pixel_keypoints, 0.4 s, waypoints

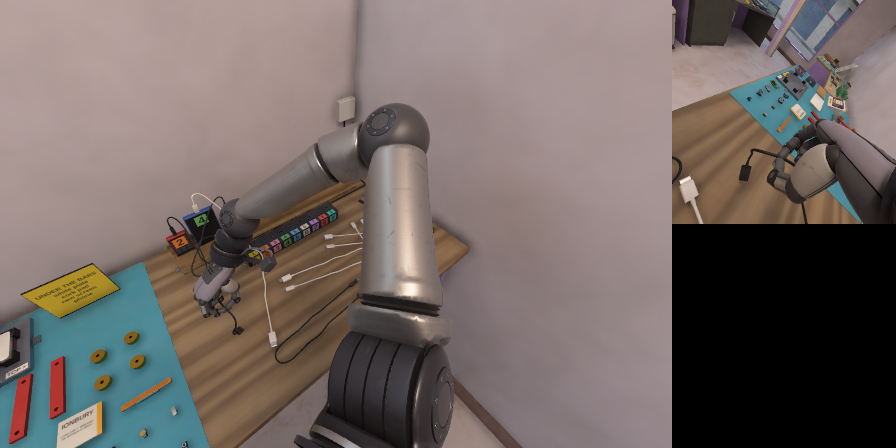R -221 173 548, 9 76 64, -77 46 -44, 0, tips 15 31 91, 16 43 92, 5 38 53, -8 36 47. Base. Head -63 46. Camera 1493, 0 -69 -72

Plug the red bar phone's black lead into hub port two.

R359579479389633482379641482t501509496i502492495m500500500r500499500
